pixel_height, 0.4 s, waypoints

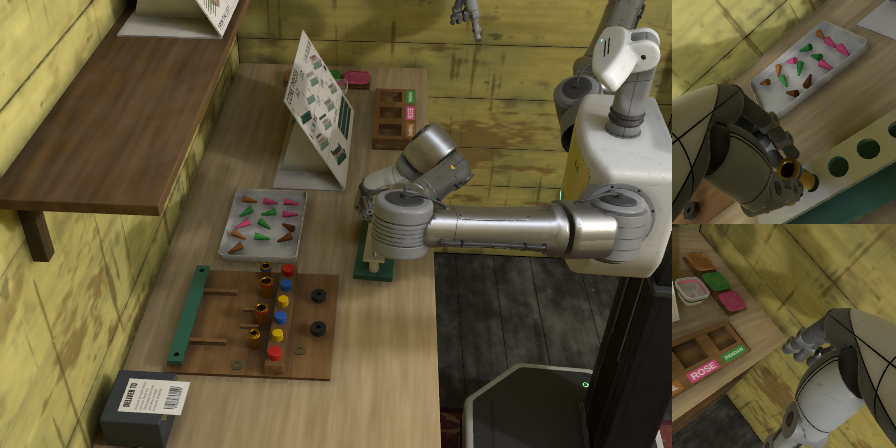R 342 858 1952, 0 100 0, -31 0 95, 104, tips 9 -10 133, 25 112 135, 7 113 135, -11 113 131. L 92 1068 1408, 0 100 -1, 99 0 -13, 19, tips 15 -31 134, 26 -65 136, 7 -67 135, -11 -46 60. Base. Camera 1189, 0 61 79, 100 0 0

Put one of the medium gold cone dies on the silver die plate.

R465027332 L377215118500500500485t501487496i499507498m500506498r500501501 B500500500
